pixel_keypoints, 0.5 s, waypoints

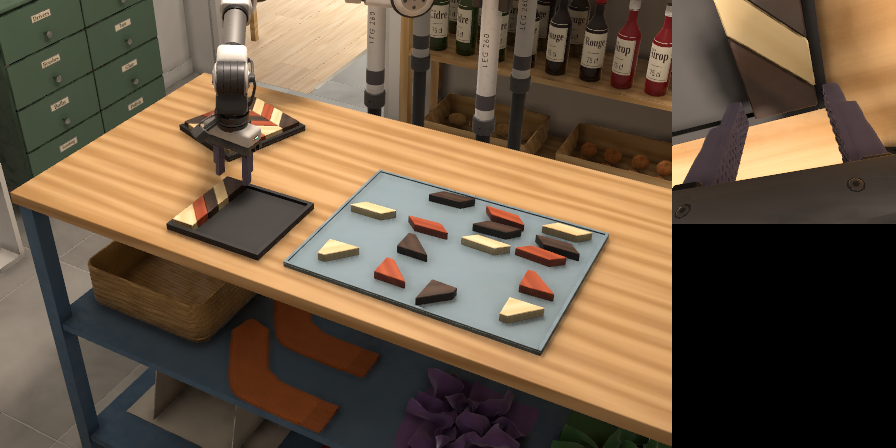R -214 -105 1867, -5 79 61, -86 -34 37, 56. Base. Camera 1009, -2 -82 -56

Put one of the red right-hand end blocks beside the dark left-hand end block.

R416339465436422469398412462 B500500500
